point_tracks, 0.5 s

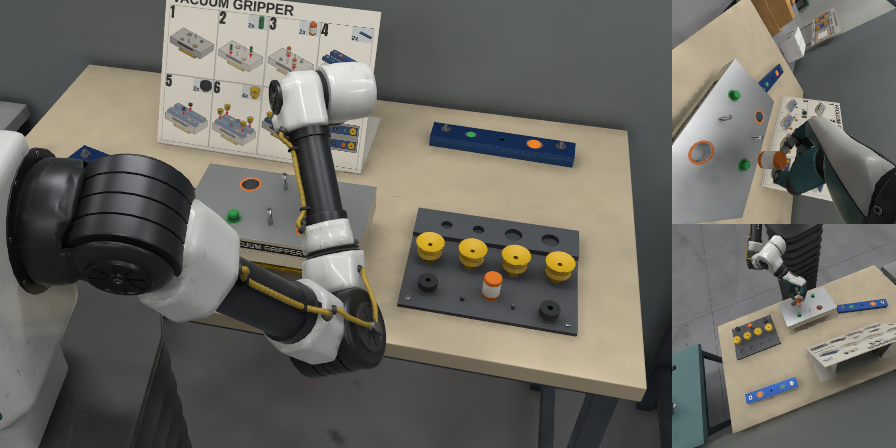R -41 -119 1214, 23 38 89, -87 -33 36, 12, tips 15 28 124, 15 66 125, 7 45 63, -10 42 56, -22 41 51. Base. Camera 938, -1 -73 -68
0: (287.3, 108.0, 1.107)
1: (317.8, 150.4, 1.208)
2: (300.3, 144.5, 1.220)
3: (0.015, 0.028, 0.124)
4: (0.015, 0.066, 0.125)
5: (0.007, 0.045, 0.063)
6: (-0.010, 0.042, 0.056)
7: (-0.022, 0.041, 0.051)
base: (0.000, 0.000, 0.000)

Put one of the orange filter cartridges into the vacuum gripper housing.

0: (255.6, 110.2, 1.139)
1: (273.3, 147.1, 1.250)
2: (261.1, 146.2, 1.252)
3: (0.016, 0.043, 0.120)
4: (0.017, 0.052, 0.121)
7: (-0.021, 0.041, 0.051)
